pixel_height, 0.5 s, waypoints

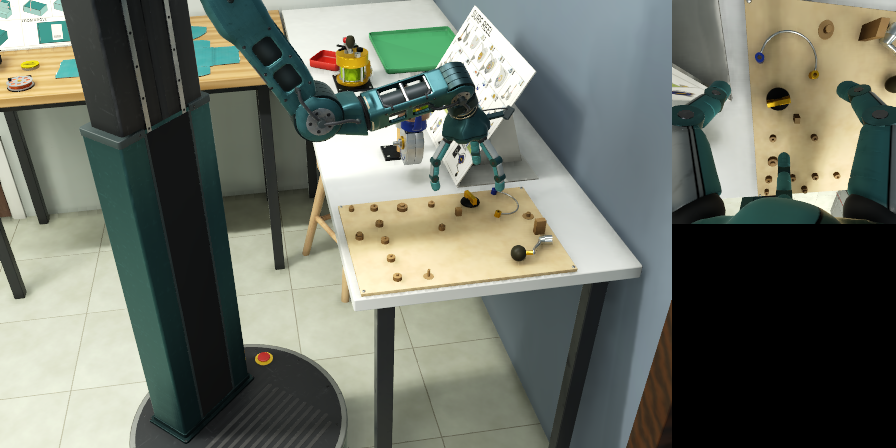R 256 800 1304, 14 99 -7, -32 -2 -95, 133, tips 0 -75 153, 65 37 153, -64 37 153. Base. Camera 883, -2 57 82, 100 3 0

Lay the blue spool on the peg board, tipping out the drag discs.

R461163115479449469515t500491500i508505500m491505500 B500500500
